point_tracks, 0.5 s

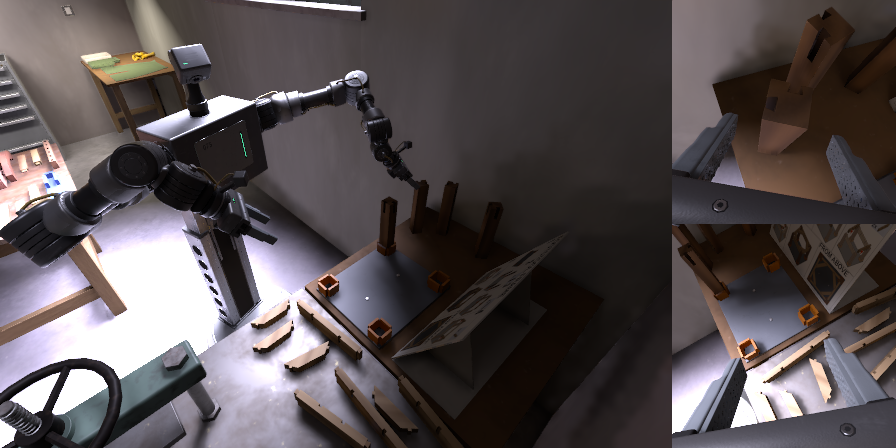R -159 11 770, 66 40 64, 36 57 -73, 70. L 312 -176 1357, 69 50 52, 14 62 -77, 80. Base. Camera 1801, -4 -78 -63
0: (220.5, 205.3, 0.694)
1: (262.3, 216.8, 0.803)
2: (270.5, 239.5, 0.737)
10: (394.1, 162.2, 1.294)
11: (415.8, 186.2, 1.318)
12: (408.0, 173.6, 1.396)
base: (0.000, 0.000, 0.000)

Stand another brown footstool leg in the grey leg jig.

0: (220.7, 205.3, 0.694)
1: (262.5, 216.8, 0.803)
2: (270.7, 239.6, 0.737)
10: (402.9, 170.9, 1.325)
11: (424.0, 194.2, 1.348)
12: (415.9, 181.4, 1.426)
